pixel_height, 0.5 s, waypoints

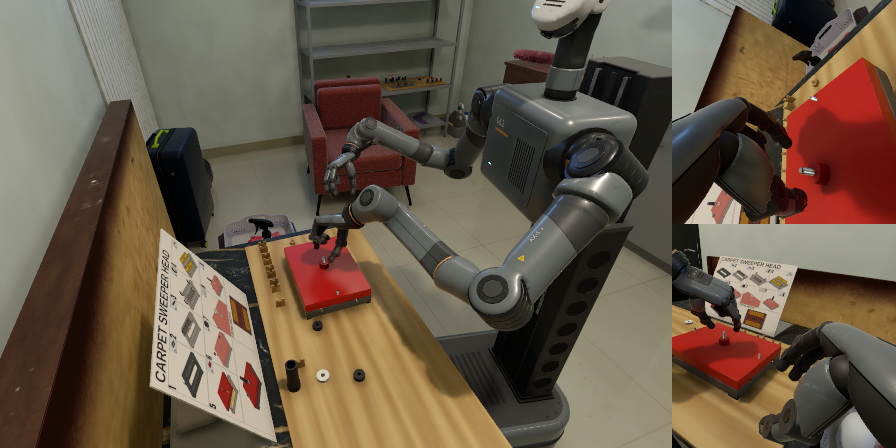R 6 603 1085, 8 81 -58, -84 -26 -48, 52, tips 17 11 124, 27 80 125, 6 80 125, -13 40 66. L -52 633 815, -37 90 -22, 70 11 -70, 30, tips 17 -14 123, 26 -78 125, 6 -43 74, -13 -40 66. Base. Camera 748, -2 56 83, 100 3 0

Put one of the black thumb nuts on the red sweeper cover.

R342191145500500500498t500503500i500501500m500500500r500500501 L322248119500500500504t500504500i501494501m500500507r500500501
